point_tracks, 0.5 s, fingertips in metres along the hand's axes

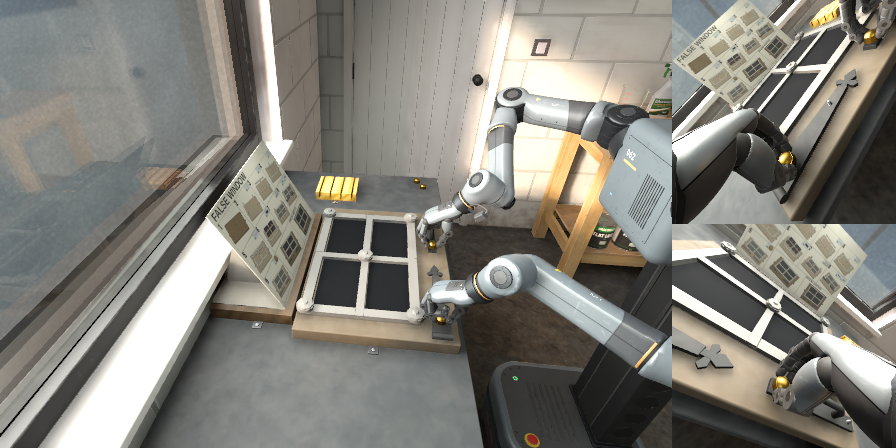R 284 55 1127, 0 83 56, -96 -15 22, 15, tips 16 31 123, 25 62 124, 6 64 124, -13 40 59. L 247 215 896, -1 82 57, 86 30 -42, 16, tips 17 -31 123, 25 -63 124, 6 -63 124, -13 -40 59. Base. Camera 718, -1 -82 -57
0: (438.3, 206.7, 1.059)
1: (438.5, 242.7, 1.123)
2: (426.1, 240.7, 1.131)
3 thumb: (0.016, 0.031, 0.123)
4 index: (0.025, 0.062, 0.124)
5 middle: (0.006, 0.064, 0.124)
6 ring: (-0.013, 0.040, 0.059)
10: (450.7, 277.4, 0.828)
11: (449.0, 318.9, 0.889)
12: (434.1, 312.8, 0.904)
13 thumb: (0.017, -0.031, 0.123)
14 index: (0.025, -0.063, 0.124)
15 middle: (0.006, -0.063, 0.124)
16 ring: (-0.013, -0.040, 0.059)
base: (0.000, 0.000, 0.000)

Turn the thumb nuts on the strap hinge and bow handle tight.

0: (438.1, 207.0, 1.058)
1: (434.9, 243.4, 1.120)
2: (429.3, 239.9, 1.134)
3 thumb: (0.020, 0.050, 0.117)
4 index: (0.024, 0.053, 0.121)
5 middle: (0.006, 0.054, 0.120)
6 ring: (-0.013, 0.041, 0.058)
10: (450.6, 278.2, 0.825)
11: (444.1, 319.2, 0.887)
12: (438.7, 312.6, 0.903)
13 thumb: (0.019, -0.055, 0.114)
14 index: (0.024, -0.051, 0.120)
15 middle: (0.006, -0.051, 0.118)
16 ring: (-0.013, -0.041, 0.058)
